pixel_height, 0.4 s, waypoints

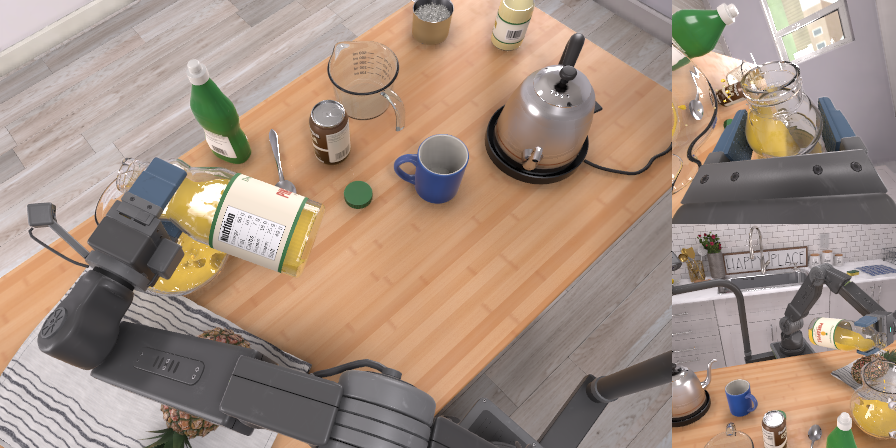R -223 484 292, 41 0 91, 19 -98 -8, 74. Camera 762, -6 89 45, 100 7 0

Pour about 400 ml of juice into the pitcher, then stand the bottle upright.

R177188281511501522490
